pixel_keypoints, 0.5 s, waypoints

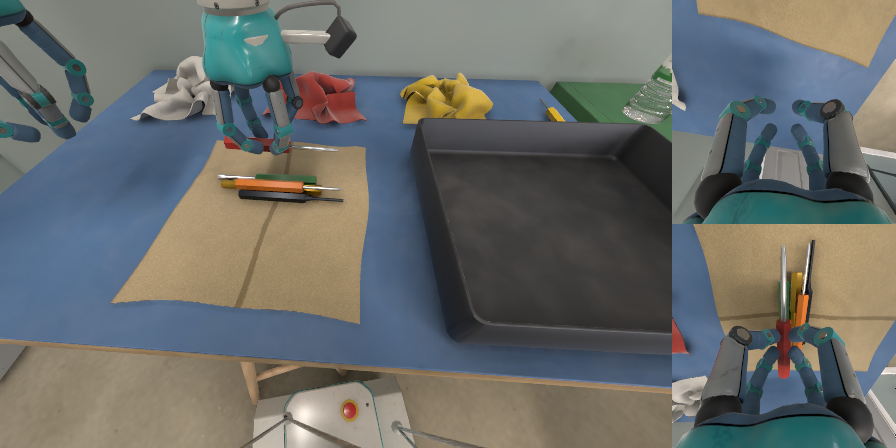R -83 -103 312, 0 63 78, -76 50 -41, 16, tips 0 -14 121, 15 0 122, 0 15 121, -16 0 121. L -284 -104 254, 0 62 79, 82 45 -36, 29, tips 0 21 123, 21 0 123, 0 -21 123, -21 0 123. Base. Head -9 52. Camera 253, 0 -62 -79

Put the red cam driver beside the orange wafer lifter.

R408223555441386529427395549t500513493i475500483m500477485r523500485 L097107500226353503207333497i500500500m500500500r500500500 B500500500
